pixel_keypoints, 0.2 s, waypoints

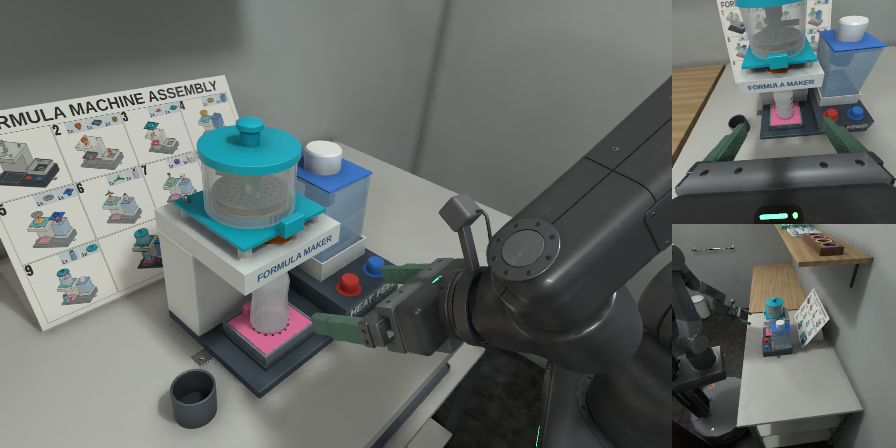R 27 81 513, -69 6 72, 66 -35 67, 110. Base. Camera 516, 9 -84 -54

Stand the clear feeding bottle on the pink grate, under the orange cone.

R623615487 B500500500
